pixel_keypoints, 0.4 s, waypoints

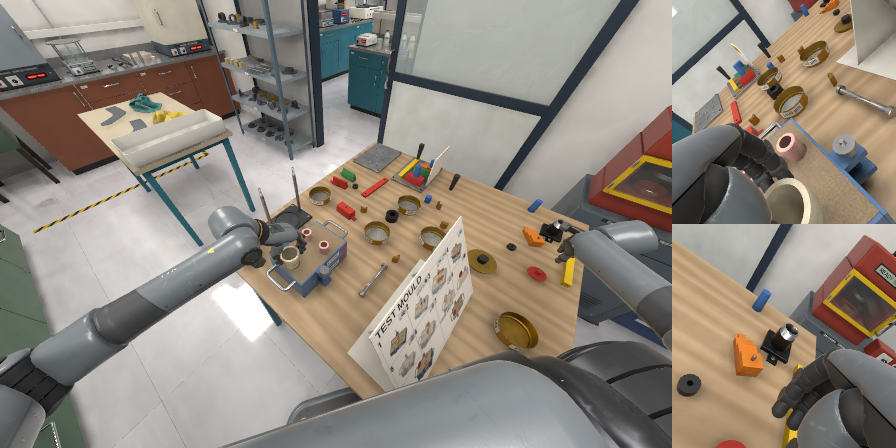R 707 97 698, -1 65 76, 75 -50 43, 29, tips 17 24 124, 26 70 125, 6 69 125, -13 40 67. L -134 89 658, 0 66 75, -74 51 -44, 50, tips 17 -12 124, 26 -78 125, 6 -79 125, -14 -43 56. Base. Head -14 49. Camera 1566, 0 -66 -75

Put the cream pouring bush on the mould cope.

R746522550712562542718547546t500500500i500501500m500500500r500499499 L446505500446552505461536495t501486499i500506499m500507499r500501500 B500500500 E501500
